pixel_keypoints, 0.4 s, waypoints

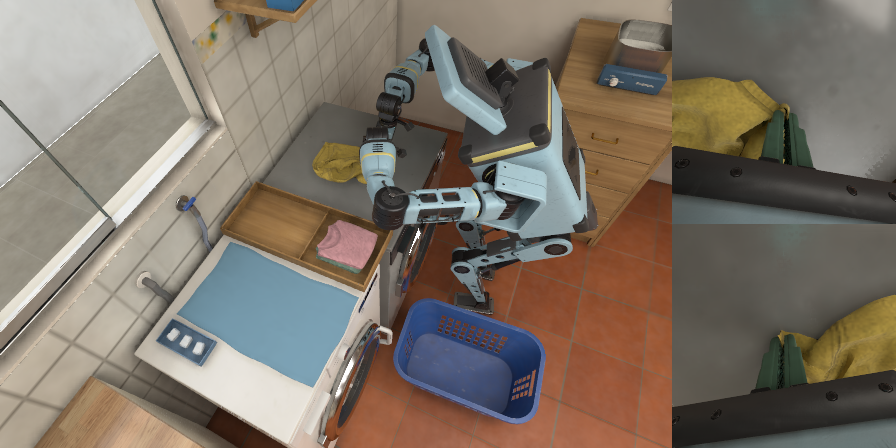R 207 -306 1609, 10 57 82, -28 80 -53, 4. L 156 -167 1510, 10 56 82, -28 81 -52, 4. Base. Camera 2023, -10 -57 -82

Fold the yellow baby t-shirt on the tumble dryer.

R551345497552378495551381499 L540396494540432496541428492 B500500500
